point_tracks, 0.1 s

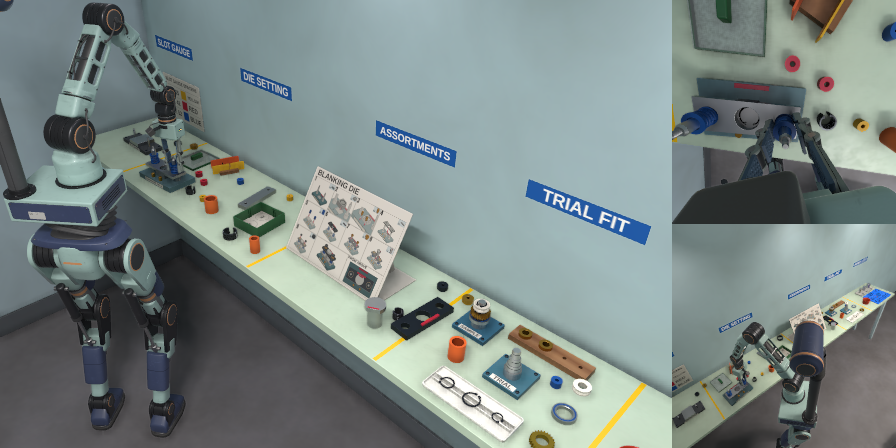R -606 -220 2238, 0 84 54, 93 19 -30, 33. Base. Camera 1089, 0 -85 -53
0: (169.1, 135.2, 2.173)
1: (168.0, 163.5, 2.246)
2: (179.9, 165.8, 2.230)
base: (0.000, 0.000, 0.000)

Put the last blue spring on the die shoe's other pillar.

0: (168.9, 136.2, 2.175)
1: (171.5, 165.1, 2.243)
2: (176.2, 165.9, 2.236)
